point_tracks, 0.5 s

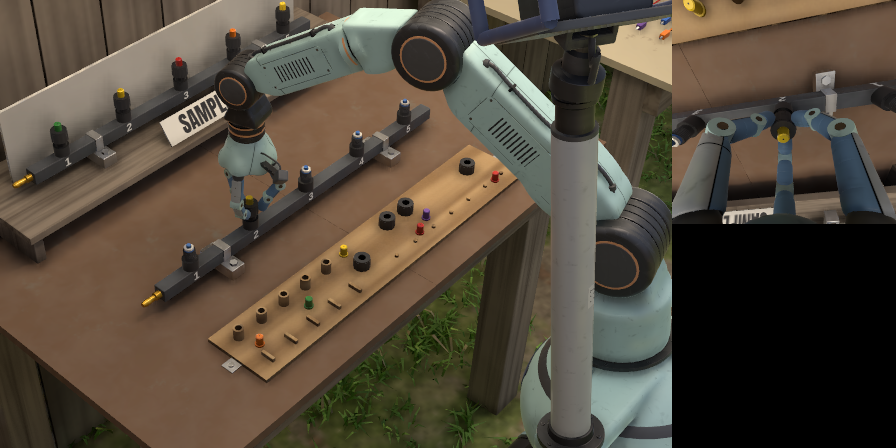R -147 -32 1896, -2 76 65, -99 9 -14, 23, tips 0 -20 145, 17 8 146, -16 11 146. Base. Camera 2109, 2 -76 -65
0: (246.4, 147.0, 1.818)
1: (261.0, 202.9, 1.899)
2: (235.7, 205.1, 1.893)
3: (0.000, -0.020, 0.145)
4: (0.017, 0.008, 0.146)
5: (-0.016, 0.011, 0.146)
base: (0.000, 0.000, 0.000)

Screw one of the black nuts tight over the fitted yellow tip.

0: (246.6, 146.8, 1.817)
1: (253.9, 207.9, 1.887)
2: (243.8, 199.8, 1.903)
3: (0.000, -0.001, 0.135)
4: (-0.008, -0.005, 0.130)
5: (0.009, -0.005, 0.129)
